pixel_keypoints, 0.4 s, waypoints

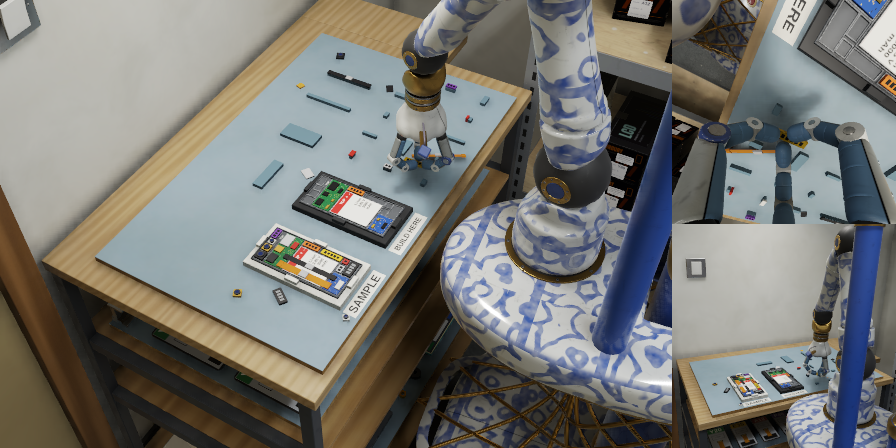R 150 -107 1548, 3 67 74, -86 -37 37, 11, tips 0 -14 132, 11 6 133, -12 6 132. Base. Camera 1120, -3 -67 -74

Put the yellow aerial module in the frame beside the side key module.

R551373472556453474544445473t500500500i498500499m501500499 B500500500
